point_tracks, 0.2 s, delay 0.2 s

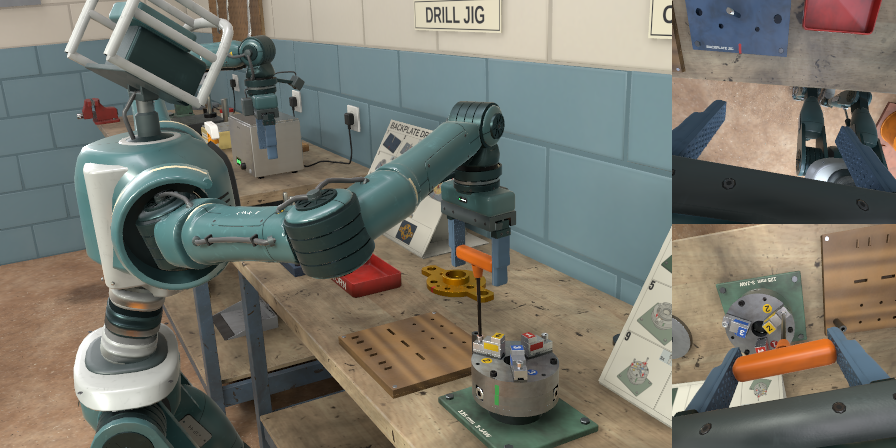R 206 62 1046, 8 95 32, -47 -24 85, 83. L -150 -166 1583, 7 95 31, 25 28 -93, 110. Base. Camera 628, -7 -95 -31
0: (475.7, 186.0, 1.008)
1: (501.0, 276.6, 1.002)
2: (455.6, 255.7, 1.090)
10: (261.0, 92.2, 1.547)
11: (271.8, 152.8, 1.523)
12: (262.1, 142.0, 1.644)
base: (0.000, 0.000, 0.000)

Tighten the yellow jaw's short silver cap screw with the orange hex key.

0: (475.6, 186.0, 1.009)
1: (466.9, 277.8, 1.008)
2: (486.9, 254.4, 1.085)
10: (261.1, 92.3, 1.547)
11: (271.9, 152.9, 1.523)
12: (262.2, 142.1, 1.643)
